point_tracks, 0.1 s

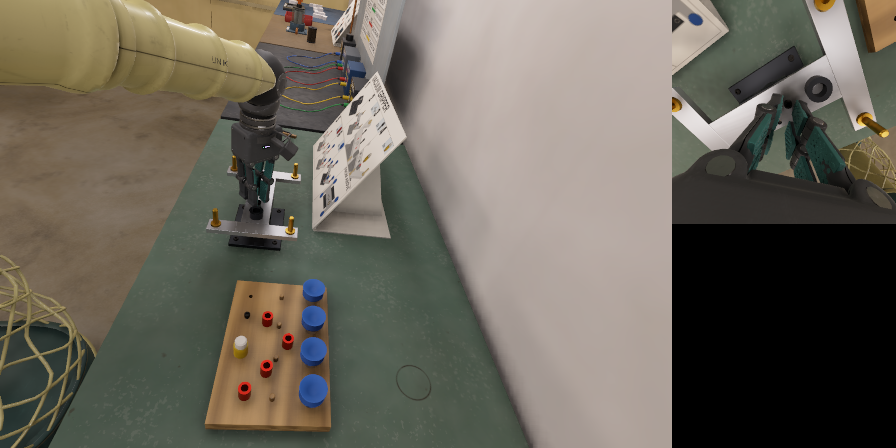R -169 -67 729, -18 76 62, -68 35 -64, 16. Camera 1390, 17 -76 -62
0: (256.1, 137.8, 0.655)
1: (260.6, 188.2, 0.741)
2: (246.2, 193.3, 0.718)

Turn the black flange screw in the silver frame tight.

0: (253.2, 138.9, 0.650)
1: (255.0, 188.0, 0.738)
2: (246.8, 196.5, 0.710)
